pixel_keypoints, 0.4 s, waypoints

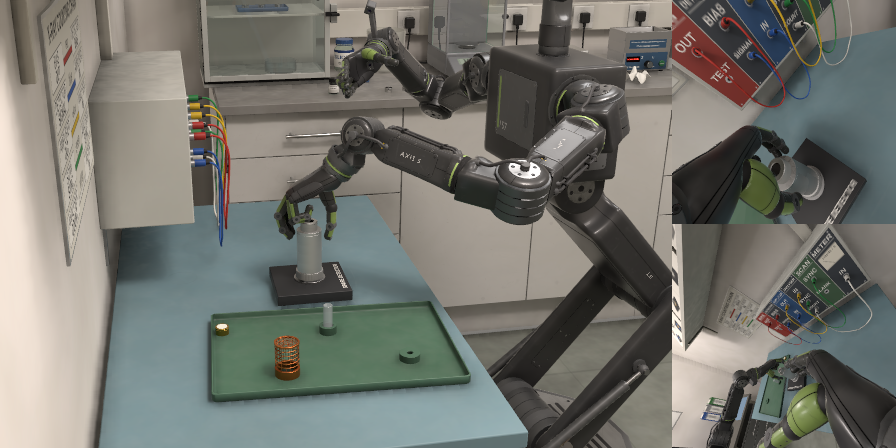R 73 -336 1930, 30 40 -87, -92 36 -16, 96, tips 15 -12 123, 21 106 124, 4 106 125, -13 107 122, -28 104 102. L -51 15 1652, 0 94 35, 98 6 -17, 56, tips 15 -11 125, 24 -83 126, 7 -83 126, -10 -41 64, -21 -39 58. Base. Camera 1519, 0 -93 -36

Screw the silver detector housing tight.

R515252500556258500508284500 L471419500486505515455516484t500500500i500500500m499499500r500501502l500500502 B500500500
